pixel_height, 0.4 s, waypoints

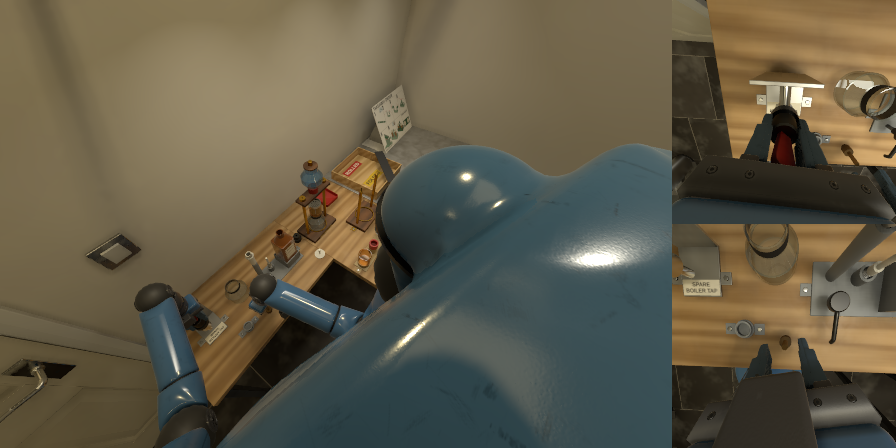R -262 818 267, -27 96 12, 41 0 91, 40. L -462 790 197, 0 100 0, 68 0 73, 33. Base. Camera 914, 0 79 61, 100 0 0

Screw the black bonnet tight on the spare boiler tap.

R263302096 L197320123500500500513 B500500500
